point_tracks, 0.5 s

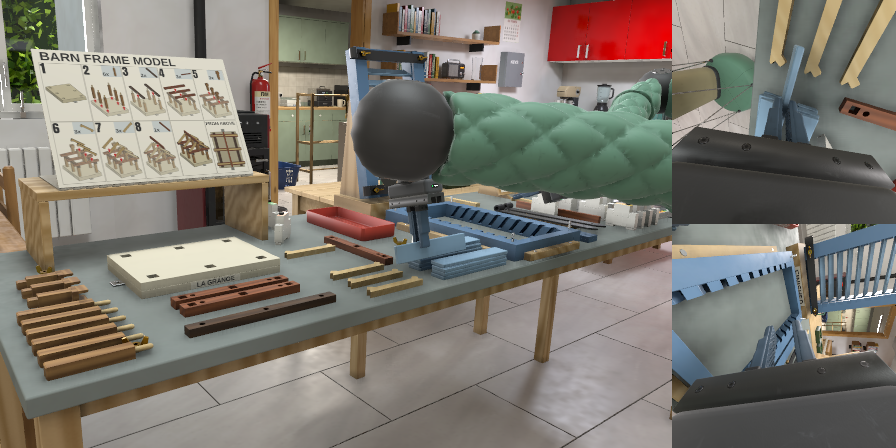R 432 -84 1365, -56 23 80, -23 -97 12, 24. L 171 36 1147, 13 99 3, -59 6 81, 7. Base. Camera 364, 3 -97 -23
0: (560.2, 172.6, 1.269)
1: (518.8, 196.6, 1.362)
2: (513.9, 179.0, 1.368)
10: (412.7, 181.3, 1.144)
11: (415.6, 240.9, 1.158)
12: (425.1, 240.5, 1.136)
base: (0.000, 0.000, 0.000)

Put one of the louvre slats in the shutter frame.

0: (560.5, 172.6, 1.269)
1: (519.1, 196.7, 1.362)
2: (514.1, 179.1, 1.367)
10: (424.6, 140.6, 1.170)
11: (423.6, 199.0, 1.191)
12: (430.6, 199.3, 1.176)
